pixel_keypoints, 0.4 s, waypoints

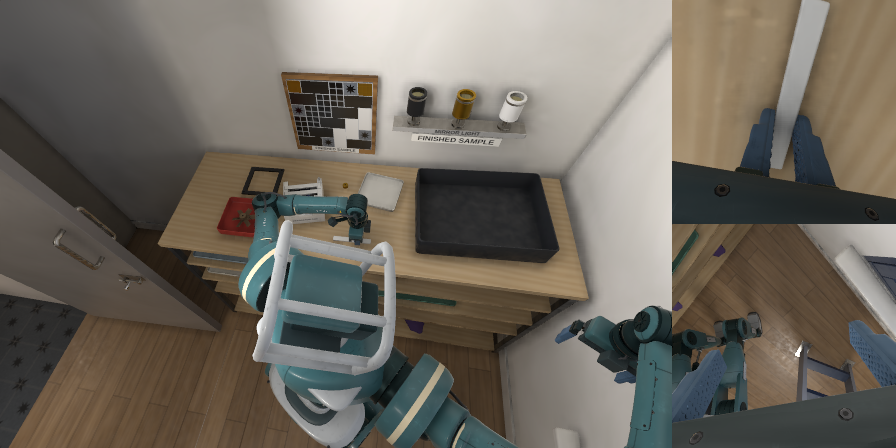R 537 281 695, 7 54 84, 74 53 -41, 110. L 80 56 1203, 7 54 84, 15 -84 53, 18. Base. Camera 1055, -7 -54 -84

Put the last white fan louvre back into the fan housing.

R789676500 L519493497520517494520524501 B500500500
